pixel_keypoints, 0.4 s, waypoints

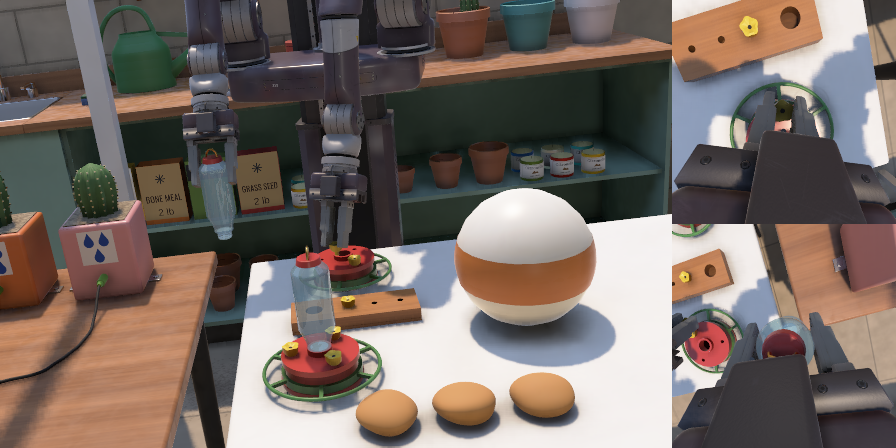R -225 -83 1415, 7 99 -11, -99 8 9, 56. L -2 31 1405, -7 100 -5, -91 -4 42, 21. Camera 616, -11 -93 -34

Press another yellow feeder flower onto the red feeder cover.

R375337500396429500360434500 L489426538478518538487519543
